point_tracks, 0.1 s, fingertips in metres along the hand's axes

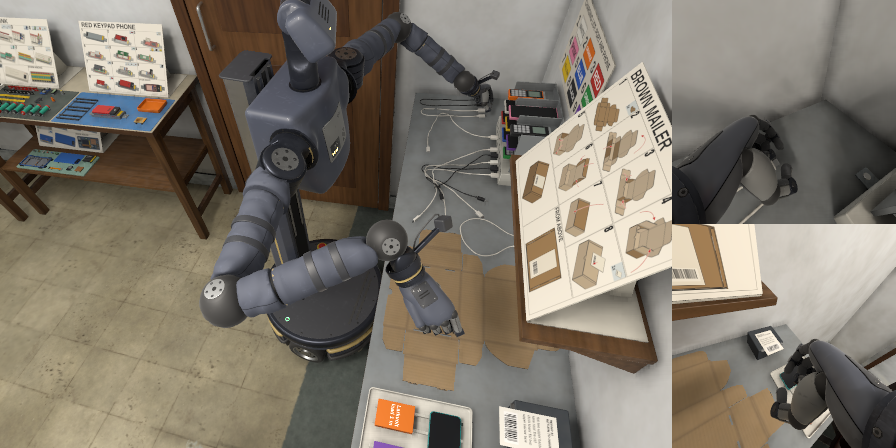R 218 184 811, 37 47 80, 41 69 -60, 13, tips 17 28 106, 17 67 108, 6 43 74, -10 40 66, -22 39 60. L 618 -463 1620, 54 67 51, -37 73 -57, 13, tips 17 -28 107, 17 -67 108, 7 -44 74, -10 -40 66, -21 -39 60. Base. Camera 1804, -6 -63 -77
0: (433.8, 295.6, 0.715)
1: (439.9, 308.7, 0.820)
2: (449.3, 322.2, 0.801)
3 thumb: (0.017, 0.028, 0.106)
4 index: (0.017, 0.067, 0.108)
5 middle: (0.006, 0.043, 0.074)
6 ring: (-0.010, 0.040, 0.066)
7 little: (-0.022, 0.039, 0.060)
10: (479.5, 81.0, 1.558)
11: (489.6, 108.9, 1.611)
12: (490.9, 104.3, 1.629)
13 thumb: (0.017, -0.028, 0.107)
14 index: (0.017, -0.067, 0.108)
15 middle: (0.007, -0.044, 0.074)
16 ring: (-0.010, -0.040, 0.066)
17 little: (-0.021, -0.039, 0.060)
base: (0.000, 0.000, 0.000)

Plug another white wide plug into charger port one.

0: (433.9, 295.7, 0.715)
1: (440.0, 308.7, 0.821)
2: (449.5, 322.3, 0.801)
3 thumb: (0.017, 0.027, 0.106)
4 index: (0.017, 0.068, 0.107)
7 little: (-0.021, 0.039, 0.060)
10: (476.6, 78.9, 1.554)
11: (486.7, 106.8, 1.608)
12: (487.8, 102.1, 1.626)
13 thumb: (0.017, -0.027, 0.107)
17 little: (-0.021, -0.039, 0.059)
